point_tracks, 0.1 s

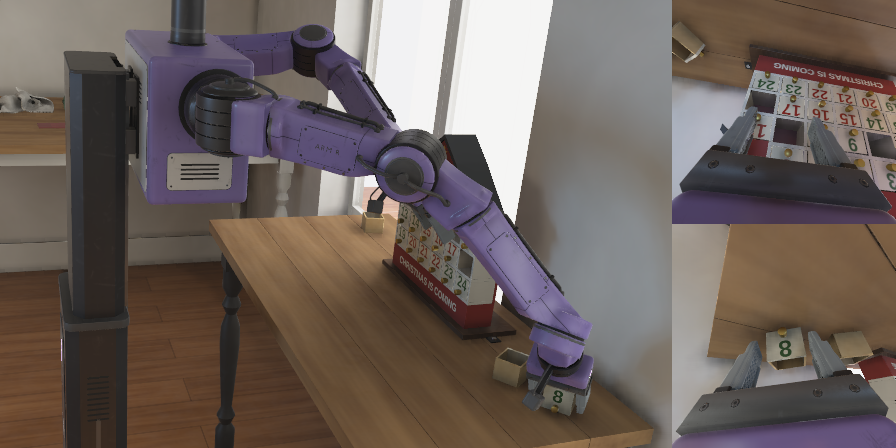R 377 291 1380, 19 63 76, -88 -23 42, 66. L 200 9 1620, 49 73 47, -34 -34 88, 72. Base. Camera 1505, 9 -94 -33
0: (558.9, 359.7, 1.290)
1: (583.6, 403.2, 1.363)
2: (532.9, 387.1, 1.398)
10: (409.2, 181.4, 1.564)
11: (425.9, 219.5, 1.661)
12: (446.7, 235.5, 1.580)
base: (0.000, 0.000, 0.000)

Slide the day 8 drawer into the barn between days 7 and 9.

0: (558.2, 361.5, 1.293)
1: (570.9, 401.0, 1.374)
2: (543.8, 392.3, 1.393)
10: (384.9, 171.3, 1.616)
11: (406.6, 206.2, 1.712)
12: (425.1, 221.1, 1.631)
